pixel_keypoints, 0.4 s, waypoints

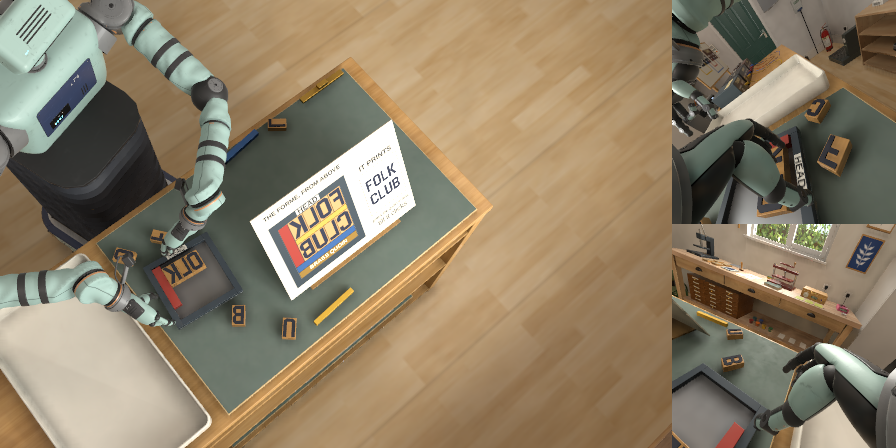R -398 197 1671, 31 5 95, 61 76 -24, 42, tips 13 2 105, 13 76 105, 5 36 62. L -400 46 1803, -18 24 95, 59 -75 30, 42, tips 13 -2 105, 13 -77 105, 5 -36 62. Base. Camera 1814, 6 -34 -94

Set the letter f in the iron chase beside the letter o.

R298631500321612500334640501t500500500i500500500m500500500 L324493505343511501322526505t500500500i500500500m500500499 B500500500
